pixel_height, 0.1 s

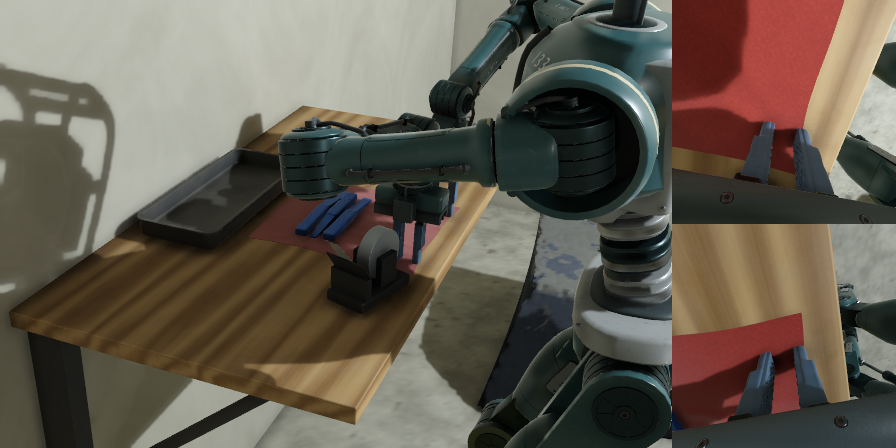R 211 669 1418, 0 100 0, 92 0 -39, 20. L 135 669 1238, 0 100 0, 92 0 -39, 21. Base. Camera 683, 1 45 89, 100 -2 0

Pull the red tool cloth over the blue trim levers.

R440209008500500499492 L406255008500500500492 B500500500
